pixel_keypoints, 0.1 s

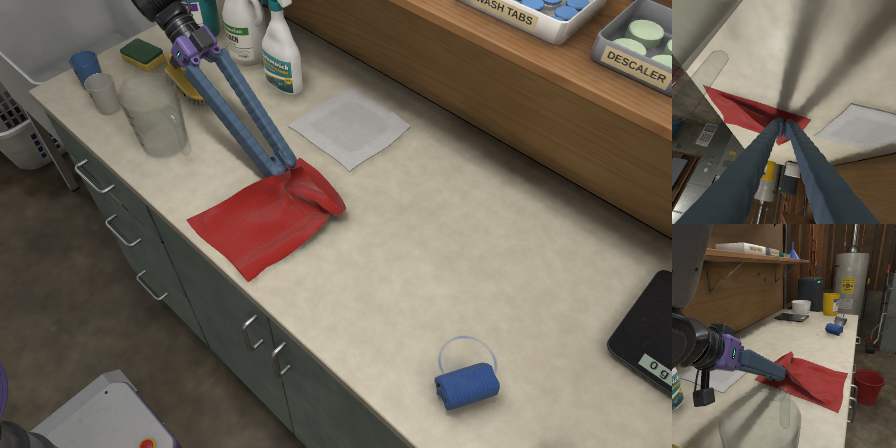R -117 -123 1147, 57 81 14, 65 -56 51, 2. Camera 882, -1 -60 -80

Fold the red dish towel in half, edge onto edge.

R406336496438412498443406496
